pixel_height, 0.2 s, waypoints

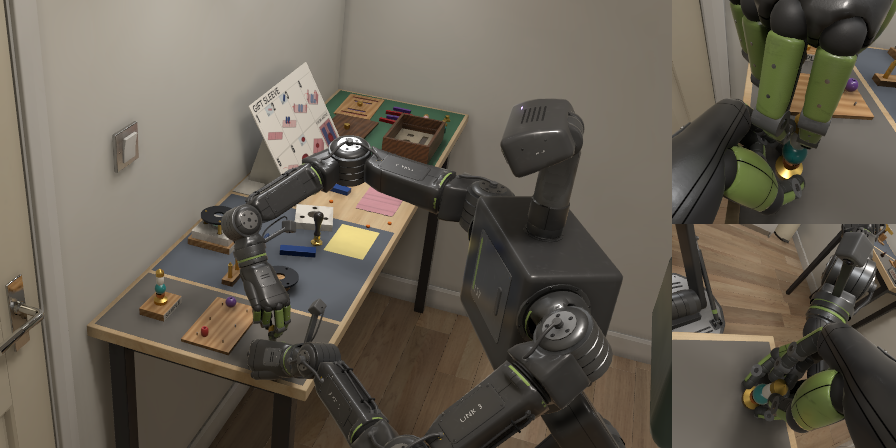R -47 1014 1353, 1 100 1, 57 0 -82, 9, tips 14 34 124, 24 58 126, 6 58 124, -10 41 58, -21 41 53. L -47 1081 1348, 5 70 71, 99 3 -10, 14, tips 17 -27 124, 15 -66 125, 6 -45 63, -10 -43 56, -22 -42 51. Base. Camera 1094, 4 49 87, 100 -8 0

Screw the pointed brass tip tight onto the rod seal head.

R272327081499552500491t503509497i498493498m500497498r500501499l500501498 L270356011500500500486t499490497i501511497m500501500r500500500l501500500 B500500500
